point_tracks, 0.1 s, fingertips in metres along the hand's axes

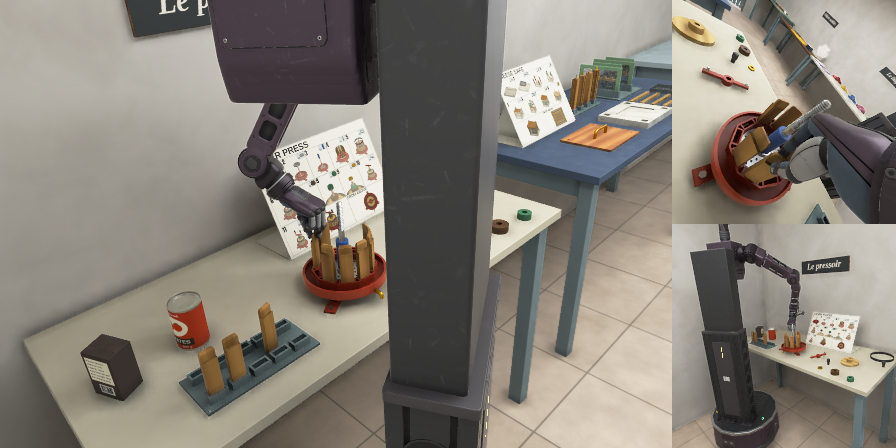R -46 21 1137, 12 88 45, 96 1 -28, 0, tips 13 31 105, 13 47 106, 5 37 58, -9 35 51, -18 33 47. Base. Camera 670, -8 -88 -47
0: (305.6, 181.6, 1.083)
1: (309.2, 232.5, 1.140)
2: (318.0, 232.7, 1.134)
3 thumb: (0.013, 0.031, 0.105)
4 index: (0.013, 0.047, 0.106)
5 middle: (0.005, 0.037, 0.058)
6 ring: (-0.009, 0.035, 0.051)
7 little: (-0.018, 0.033, 0.047)
base: (0.000, 0.000, 0.000)

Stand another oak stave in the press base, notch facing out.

0: (305.6, 181.6, 1.083)
1: (307.8, 232.4, 1.141)
2: (319.3, 232.7, 1.134)
3 thumb: (0.013, 0.025, 0.105)
4 index: (0.012, 0.054, 0.105)
5 middle: (0.005, 0.037, 0.059)
6 ring: (-0.009, 0.035, 0.052)
